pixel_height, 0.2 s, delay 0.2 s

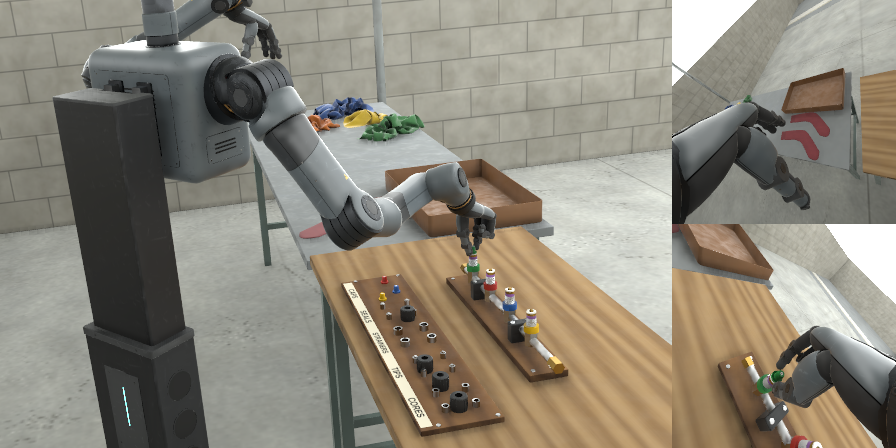R 271 730 1825, 1 100 2, 74 -2 67, 9, tips 16 29 123, 25 65 125, 6 44 66, -13 41 59. L -217 310 2186, 0 100 0, -61 0 -79, 96, tips 17 13 122, 29 -106 123, 6 -107 125, -18 -107 121. Base. Camera 841, -2 34 94, 100 7 0

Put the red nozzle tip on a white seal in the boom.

R473242122500500500501t501498500i500501500m500500507r500499507 L259056531 B500500500
